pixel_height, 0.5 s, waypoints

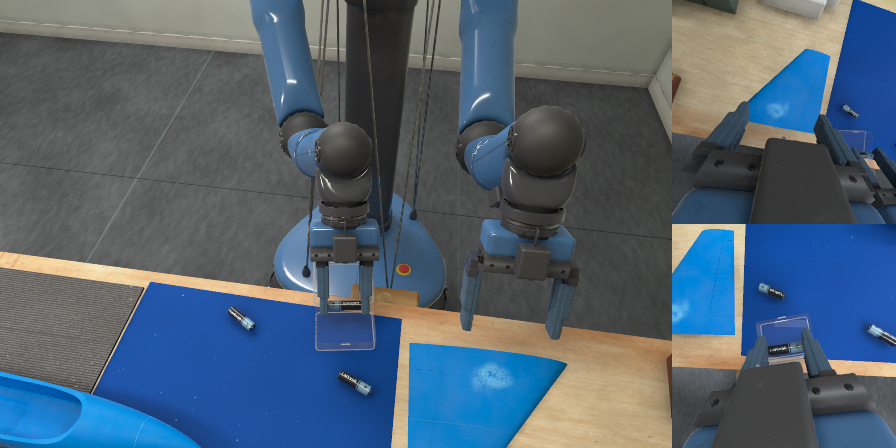R 14 642 420, 1 83 -55, -100 0 -2, 49. L 215 555 338, -5 88 -46, -99 0 11, 94. Camera 702, 0 74 67, 100 0 0

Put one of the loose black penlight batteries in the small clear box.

R343311040500500500486 L509320146
